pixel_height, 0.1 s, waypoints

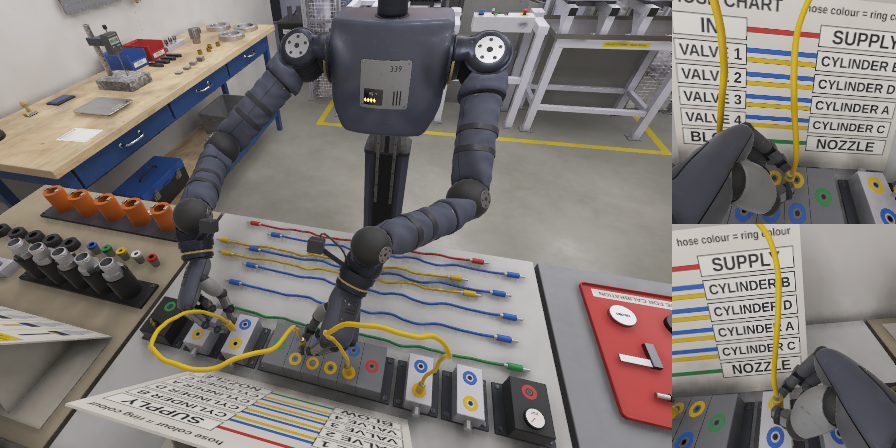R -242 573 320, 56 77 -29, -55 9 -83, 2, tips 14 35 124, 16 58 125, 7 45 62, -10 43 56, -22 42 51. L -83 576 277, -63 78 3, -7 -9 99, 0, tips 11 -36 123, 17 -57 125, 7 -45 63, -10 -43 56, -22 -42 51. Base. Camera 674, -3 70 72, 100 4 0

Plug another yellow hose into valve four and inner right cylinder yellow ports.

R226327098501499499498t501510497i502490497m500500500r500500500l501500501 L297346096502500500500t507477490i503523489m500500500r500500500l501500500 B500500500
